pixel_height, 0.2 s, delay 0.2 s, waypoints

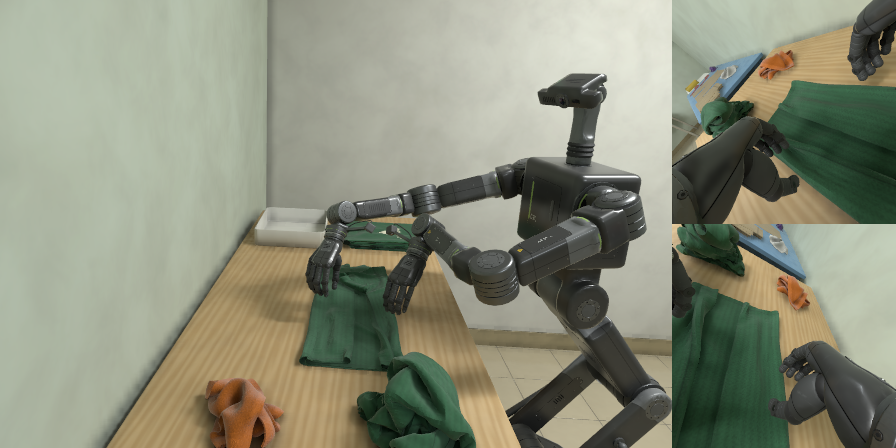R 8 591 1315, 5 100 -5, -47 -2 -88, 42, tips 15 18 124, 21 75 125, 4 75 125, -13 76 122, -27 78 109. L 186 592 1233, -7 100 1, 56 3 83, 42, tips 15 -18 124, 21 -75 125, 4 -75 125, -13 -77 122, -28 -78 109. Base. Camera 678, 1 29 96, 100 -5 0

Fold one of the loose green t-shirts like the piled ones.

R328288086499500500499t501499500i500500500m500500500r500501500l500501500 L394303086500501500499t500500500i500500500m500500500r500500500l500499500 B548480625
